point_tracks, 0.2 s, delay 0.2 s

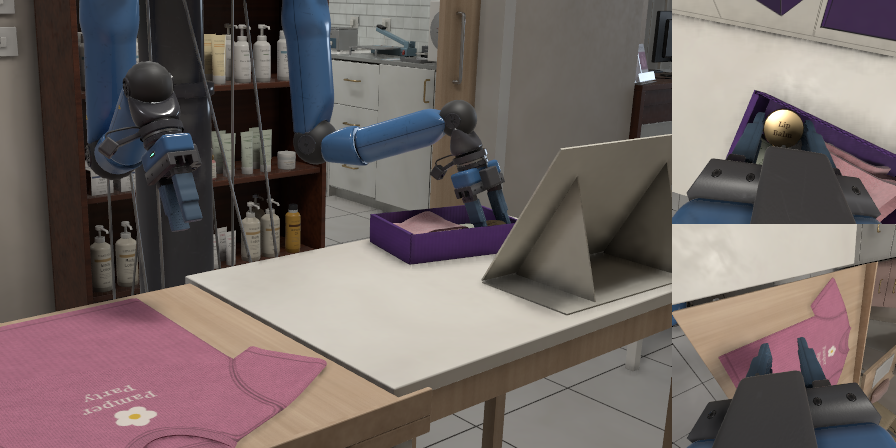R -232 -9 1317, 29 94 -16, 54 -30 -79, 38. L 313 2 1714, 32 94 9, -76 31 -57, 53. Base. Camera 1272, 2 -97 -26
0: (164.3, 144.9, 1.336)
1: (176.9, 223.0, 1.340)
2: (191.9, 211.6, 1.294)
10: (473.0, 167.3, 1.704)
11: (479.3, 229.9, 1.693)
12: (503.4, 218.4, 1.735)
base: (0.000, 0.000, 0.000)

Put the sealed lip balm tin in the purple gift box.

0: (164.2, 144.9, 1.336)
1: (176.8, 223.0, 1.340)
2: (191.8, 211.7, 1.294)
10: (472.3, 172.3, 1.707)
11: (479.2, 234.5, 1.697)
12: (502.2, 223.5, 1.737)
